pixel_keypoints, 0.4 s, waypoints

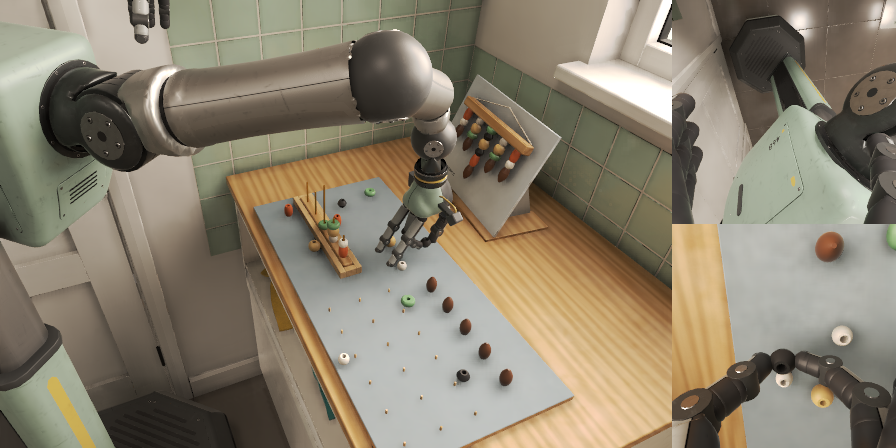R 178 31 1019, 6 76 65, -88 35 -33, 16, tips 0 -18 145, 23 96 135, 0 15 146, -23 93 137. L -284 -300 764, -11 88 46, 23 47 -85, 126, tips 0 76 145, 23 -74 147, 0 -74 147, -23 -74 147. Camera 728, 1 -78 -63

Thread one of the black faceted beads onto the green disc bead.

R555407489559480488550485493t500508497i500493505m500489496r500493504 L305103500
